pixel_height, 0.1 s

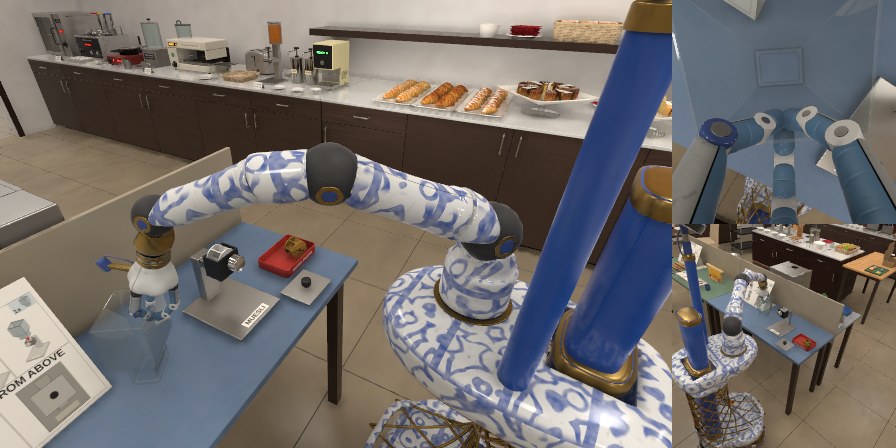R -385 578 554, -27 96 0, 45 13 88, 0, tips 0 -7 146, 5 2 146, -9 5 146. Base. Camera 761, 0 54 84, 100 0 0

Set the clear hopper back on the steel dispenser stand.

R150308197500500500520t500519487i474486479m526485480
